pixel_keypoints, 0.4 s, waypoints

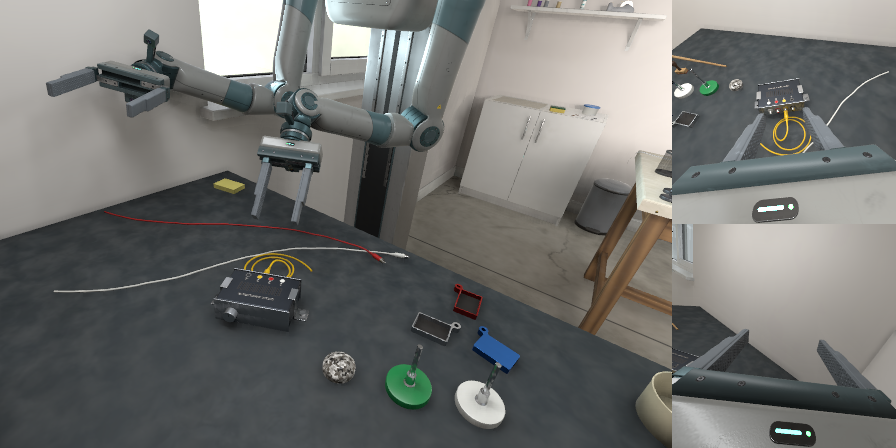R -443 -229 647, -7 56 -83, -97 -24 -9, 128. L -121 -18 712, -18 93 -32, -98 -15 9, 70. Camera 482, 9 -86 -50

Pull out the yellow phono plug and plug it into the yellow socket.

done
